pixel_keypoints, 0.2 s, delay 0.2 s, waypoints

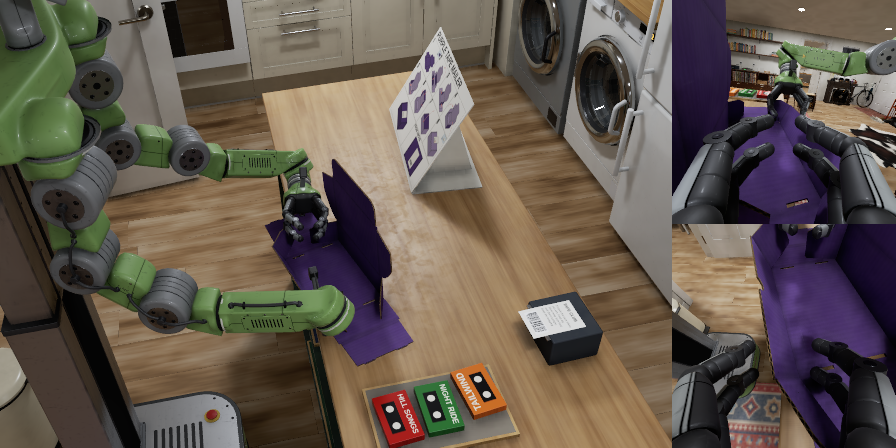R -48 191 1626, -14 11 98, 96 -22 16, 62, tips 18 -39 146, 18 39 146, -18 39 146, -18 -39 146. L -66 16 1740, 16 68 -72, -99 7 -15, 22, tips 19 19 146, 18 -19 147, -18 -19 147, -18 19 147. Base. Camera 2112, -5 -75 -66

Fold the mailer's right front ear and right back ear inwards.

R473625506448632505486618506t500498500i500502500m500503500r500497500 L466460501462508498481510502t500500500i500500500m500498500r500500500 B500500500
